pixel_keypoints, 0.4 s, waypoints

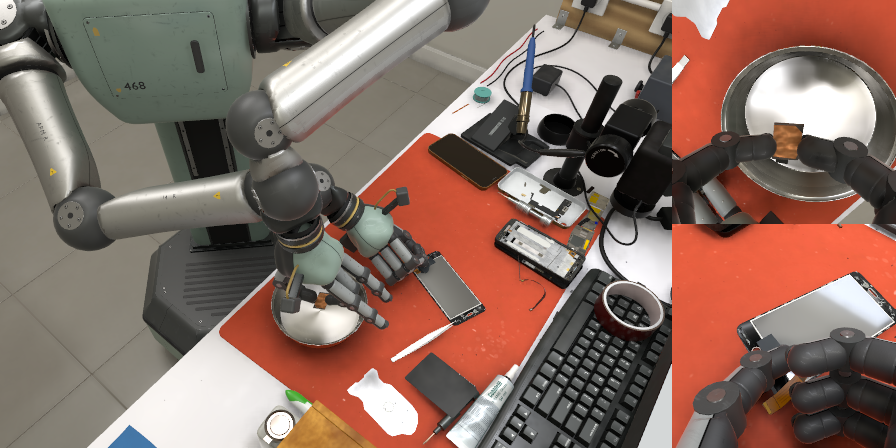R 144 62 888, 79 51 34, -5 61 -79, 0, tips 0 0 145, 23 11 108, 0 12 108, -23 11 108. L -19 115 766, 17 67 72, -95 -9 31, 12, tips 0 18 129, 23 -94 136, 0 -12 131, -23 -90 139. Camera 738, 0 -64 -77

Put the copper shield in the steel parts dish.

R529500502582547501583559501t500498501i500500501m500501501r500500501 L459543519471617515484619520t500498499i500500500m500503498r500500500
